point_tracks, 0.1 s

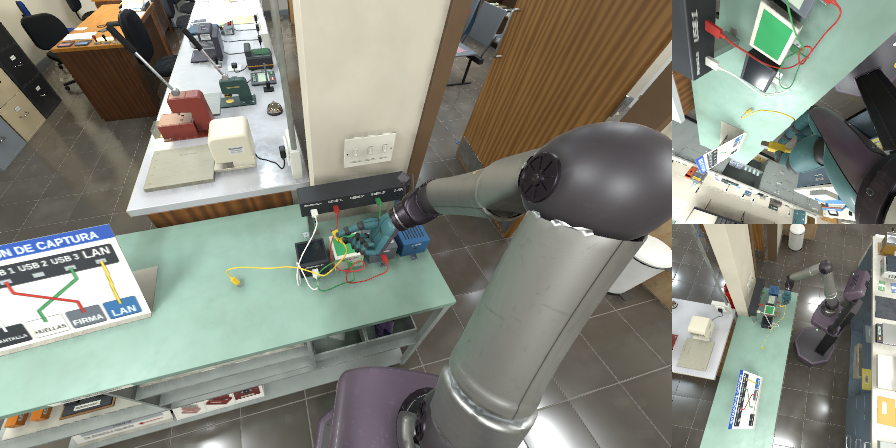R 14 32 669, -99 14 -2, 7 64 76, 1, tips 14 35 124, 16 57 125, 7 45 63, -11 43 55, -22 42 50. Base. Camera 1685, 0 -64 -77
0: (389.0, 229.4, 0.671)
1: (340.6, 233.4, 0.661)
2: (341.1, 238.6, 0.677)
3: (0.014, 0.035, 0.124)
4: (0.016, 0.057, 0.125)
5: (0.007, 0.045, 0.063)
6: (-0.011, 0.043, 0.055)
7: (-0.022, 0.042, 0.050)
base: (0.000, 0.000, 0.000)

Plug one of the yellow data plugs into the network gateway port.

0: (413.1, 238.8, 0.704)
1: (366.8, 240.0, 0.701)
2: (366.7, 244.5, 0.716)
3: (0.018, 0.052, 0.118)
4: (0.019, 0.040, 0.118)
5: (0.006, 0.045, 0.062)
7: (-0.022, 0.042, 0.051)
